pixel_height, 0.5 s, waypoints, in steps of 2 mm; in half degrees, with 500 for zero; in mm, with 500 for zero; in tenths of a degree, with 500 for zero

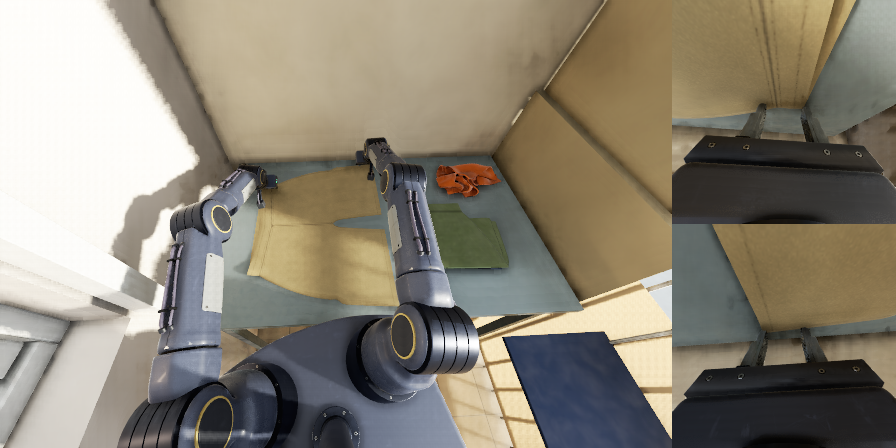R 133 737 826, -3 82 57, -100 0 -5, 47. L -279 739 691, -3 82 57, -100 0 -5, 50. Base. Camera 1541, 0 83 56, 100 0 0

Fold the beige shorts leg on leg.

R365163399499499500499 L267186398499499500500 B500500500
